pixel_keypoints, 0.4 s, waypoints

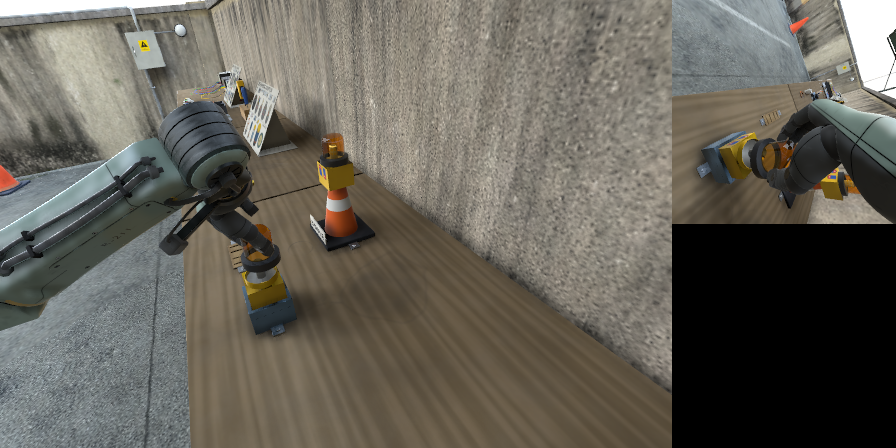R -144 29 570, 38 58 72, -71 -32 63, 47, tips 20 21 149, 31 87 150, 8 87 150, -13 51 67. Base. Camera 503, -9 -84 -53

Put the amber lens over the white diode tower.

R375478536425546543409531523t500517498i499492498m500492497r500499500 B501500500
